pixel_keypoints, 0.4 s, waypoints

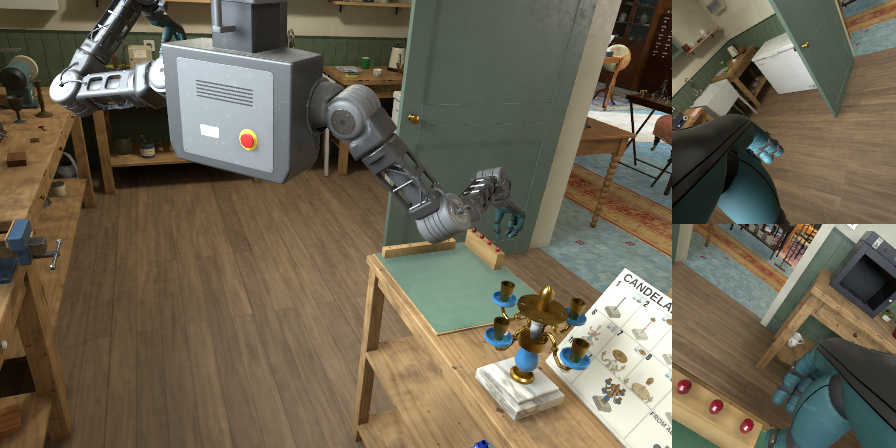R 532 30 1582, -7 89 46, 94 -10 32, 24, tips 15 27 124, 24 67 126, 6 67 125, -10 40 66. L -515 -535 1599, -6 89 46, -43 39 -81, 96, tips 15 12 123, 21 -106 124, 4 -106 125, -13 -107 122. Base. Camera 861, 6 -89 -46

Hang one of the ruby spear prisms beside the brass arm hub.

R668484526654534524667531526t500500500i500500500m500500500r500500500 L336189500 B500500500
